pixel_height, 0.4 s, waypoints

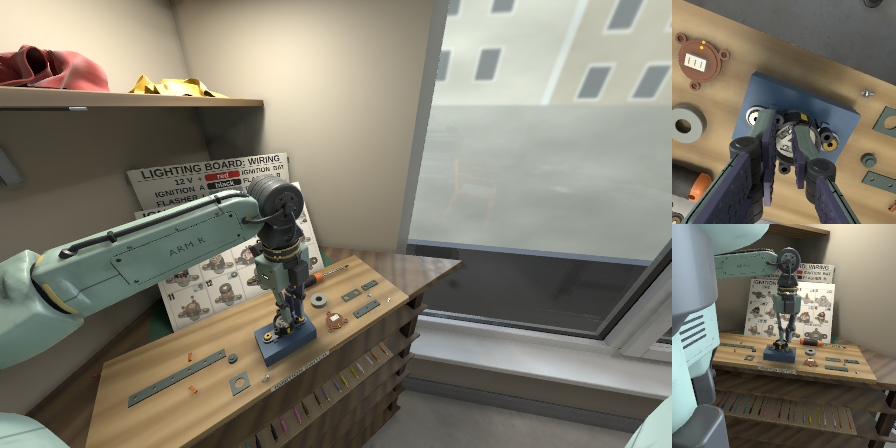R -95 375 328, 0 100 1, -57 0 -82, 12. Base. Camera 484, 0 47 88, 100 0 0

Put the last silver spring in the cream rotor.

R289305122499500500500 B500500500
